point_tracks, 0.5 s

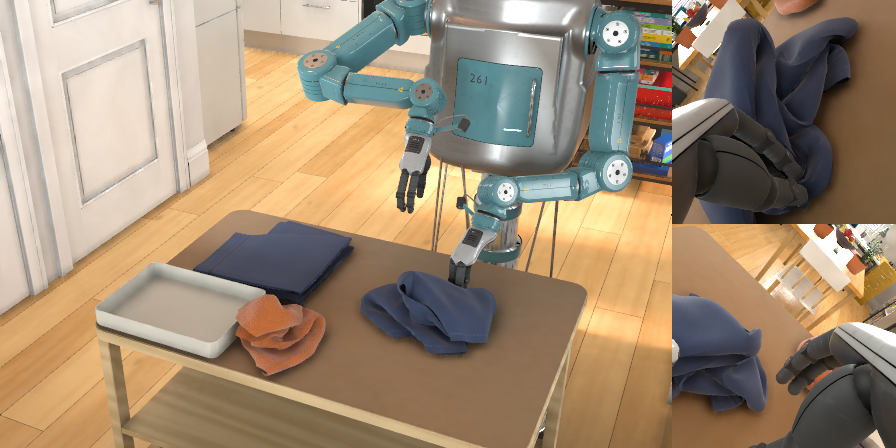R 168 -53 1848, 0 88 47, -42 43 -80, 60, tips 15 9 124, 21 84 125, 4 84 126. L 275 138 1878, 0 89 46, 57 -38 73, 3, tips 15 -41 126, 21 -60 126, 4 -57 126. Base. Camera 1829, 0 -88 -47
0: (415.5, 146.9, 1.792)
1: (419.5, 191.0, 1.880)
2: (406.5, 206.2, 1.816)
3: (0.015, 0.009, 0.124)
4: (0.021, 0.084, 0.125)
5: (0.004, 0.084, 0.126)
10: (465.0, 238.1, 1.823)
11: (463.4, 284.2, 1.886)
12: (458.5, 288.7, 1.870)
13: (0.015, -0.041, 0.126)
14: (0.021, -0.060, 0.126)
15: (0.004, -0.057, 0.126)
base: (0.000, 0.000, 0.000)

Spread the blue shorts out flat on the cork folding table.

0: (415.5, 147.1, 1.791)
1: (419.5, 191.2, 1.880)
2: (406.5, 206.4, 1.816)
4: (0.021, 0.085, 0.125)
5: (0.004, 0.084, 0.125)
10: (465.5, 237.1, 1.822)
11: (463.8, 283.4, 1.886)
12: (459.6, 287.4, 1.871)
13: (0.016, -0.060, 0.119)
14: (0.020, -0.048, 0.122)
15: (0.004, -0.049, 0.123)
